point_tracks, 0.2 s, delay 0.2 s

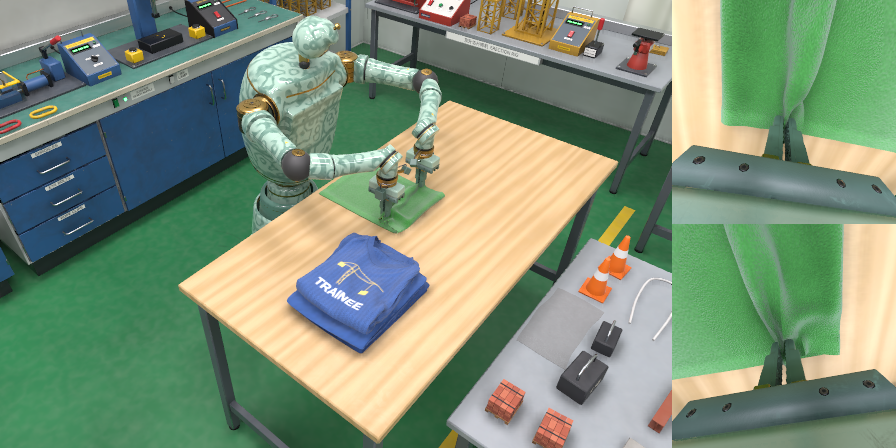R 165 -40 1894, 2 77 64, 78 39 -49, 7. L 299 -147 2018, 1 77 64, -74 -42 52, 5. Base. Camera 2033, -1 -76 -65
0: (385.9, 181.6, 1.817)
1: (381.1, 209.4, 1.900)
2: (387.8, 212.4, 1.887)
10: (422.2, 153.0, 1.942)
11: (416.4, 180.3, 2.025)
12: (422.2, 183.0, 2.012)
base: (0.000, 0.000, 0.000)

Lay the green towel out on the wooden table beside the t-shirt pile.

0: (385.7, 182.1, 1.818)
1: (381.0, 209.8, 1.902)
2: (387.5, 212.9, 1.889)
10: (422.0, 153.4, 1.943)
11: (416.2, 180.7, 2.026)
12: (421.8, 183.3, 2.014)
